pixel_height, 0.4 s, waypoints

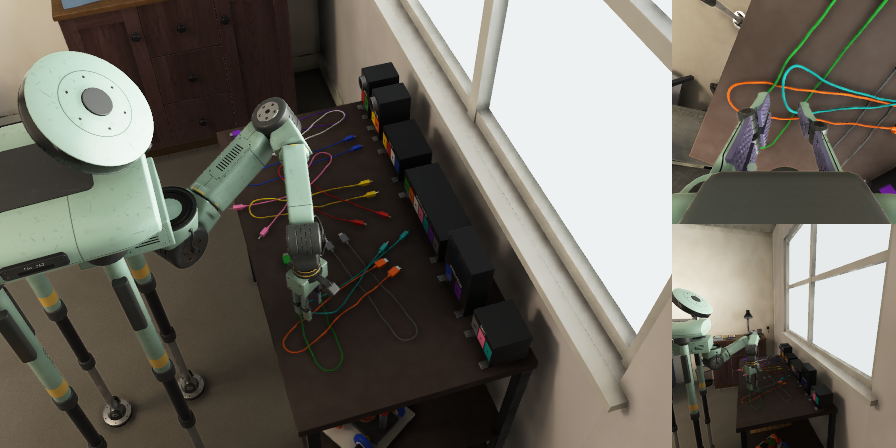R -100 1410 922, 0 100 0, 63 0 77, 36. Base. Camera 1483, -2 77 64, 100 3 0

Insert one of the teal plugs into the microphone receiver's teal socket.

R330277106507550505508 B500500500
